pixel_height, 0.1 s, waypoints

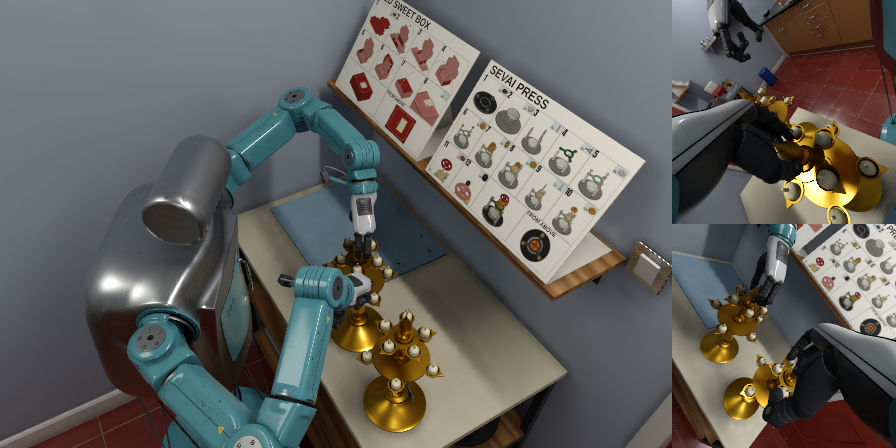R 25 937 681, 0 100 0, 66 0 75, 30, tips 15 15 107, 16 78 107, 6 43 74. L 51 1001 921, 0 100 1, -15 -1 99, 29, tips 16 -24 124, 24 -68 125, 6 -68 125. Base. Camera 1347, 0 71 71, 100 1 0

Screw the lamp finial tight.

R350311410500500500499t499500500i500500500m500500500 L359245346499432499500t500500500i499499500m500499500 B500500500
